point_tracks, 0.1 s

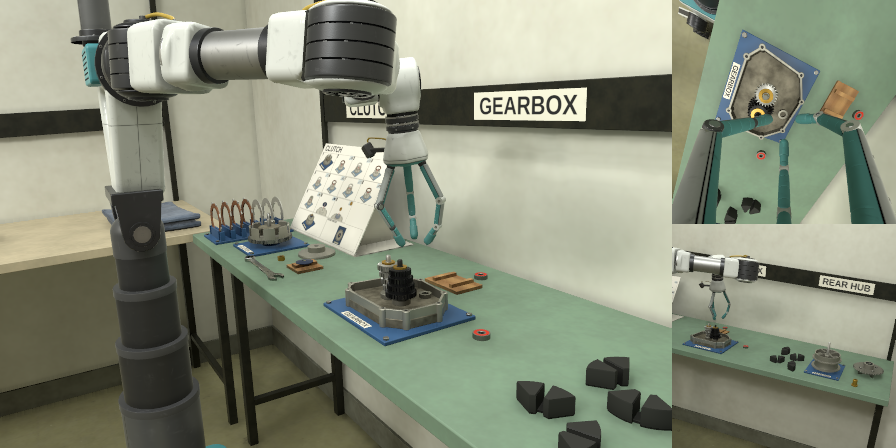R 149 25 1070, 13 96 25, 91 -22 35, 41, tips 0 -27 200, 23 13 200, -23 14 200. Base. Camera 416, -6 -97 -22
0: (406.8, 174.7, 1.040)
1: (399.3, 240.0, 1.060)
2: (426.9, 232.7, 1.081)
3: (0.000, -0.027, 0.200)
4: (0.023, 0.013, 0.200)
5: (-0.023, 0.014, 0.200)
base: (0.000, 0.000, 0.000)

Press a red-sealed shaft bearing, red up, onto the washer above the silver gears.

0: (420.6, 170.5, 1.079)
1: (421.5, 233.4, 1.103)
2: (444.6, 221.8, 1.129)
4: (0.023, 0.014, 0.199)
